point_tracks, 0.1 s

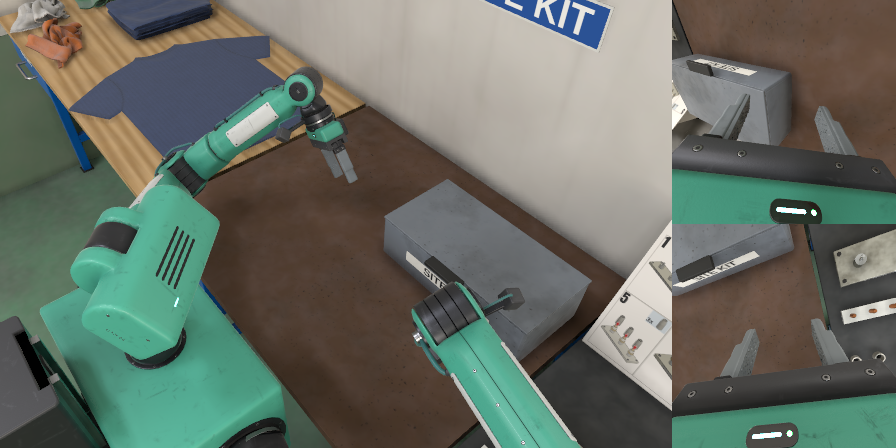R 199 197 900, 27 38 89, 54 70 -46, 62. L 16 -112 1249, 41 84 35, -35 -21 91, 77. Base. Camera 1012, -2 -70 -71
0: (453.2, 330.9, 0.793)
1: (443.6, 326.1, 0.919)
2: (476.5, 367.6, 0.881)
10: (319.6, 123.6, 1.207)
11: (334.6, 169.9, 1.294)
12: (350.5, 175.5, 1.205)
base: (0.000, 0.000, 0.000)

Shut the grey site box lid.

0: (453.3, 331.0, 0.793)
1: (443.6, 326.2, 0.918)
2: (476.5, 367.7, 0.880)
10: (319.6, 123.6, 1.206)
11: (334.2, 169.8, 1.293)
12: (350.6, 175.5, 1.205)
